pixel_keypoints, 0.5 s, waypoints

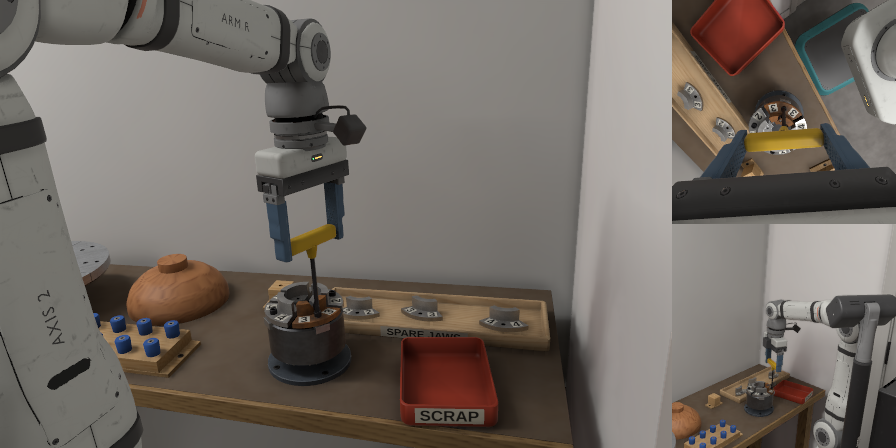R -32 20 684, 7 95 32, -68 28 -68, 81. Camera 438, -8 -94 -32

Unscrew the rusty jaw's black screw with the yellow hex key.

R463381499462508508485540489
